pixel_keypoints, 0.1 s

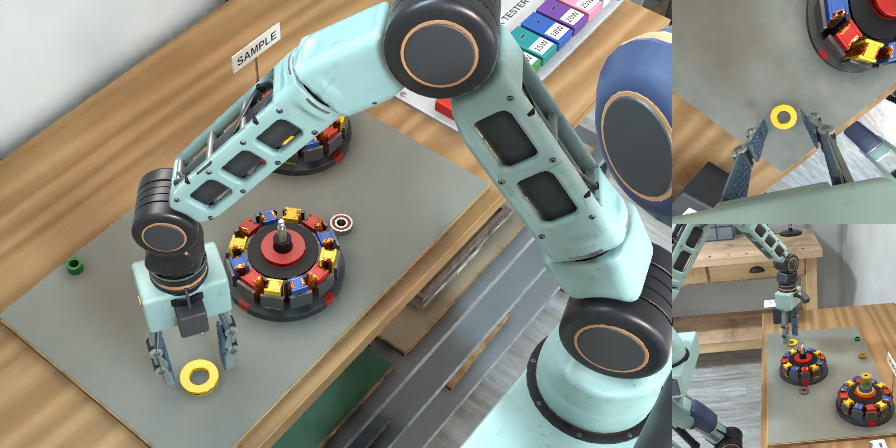R -170 167 1226, 0 64 77, 94 -26 22, 60. Base. Camera 1106, 0 -64 -77

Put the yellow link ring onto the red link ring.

R350620503 B500500500
